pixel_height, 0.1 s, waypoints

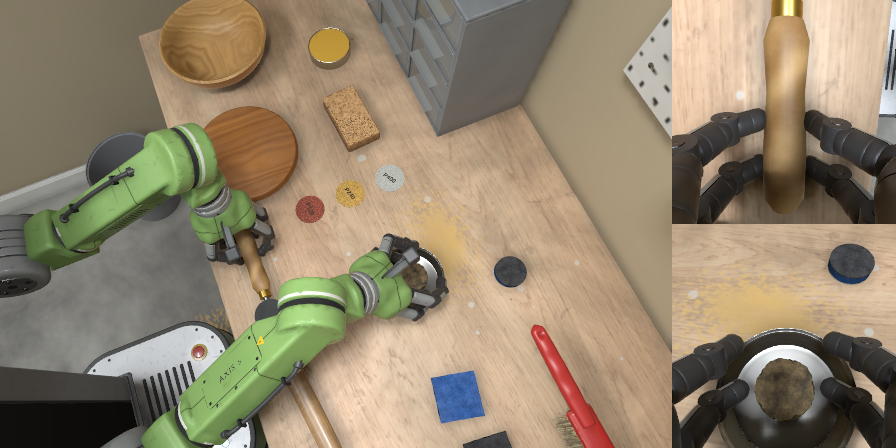R 76 779 188, 57 73 37, 54 0 -84, 53, tips 18 -34 146, 18 34 146, -18 34 147, -18 -34 147. L -202 805 242, 12 98 -16, -93 5 -37, 22, tips 18 19 146, 18 -19 146, -18 -18 146, -18 20 145. Camera 823, -6 94 32, 100 7 0

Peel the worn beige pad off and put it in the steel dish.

R419268052500500501504t500497500i500503500m500503500r500497500 L247245016500500500486t500475488i500536480m500535481r500465483
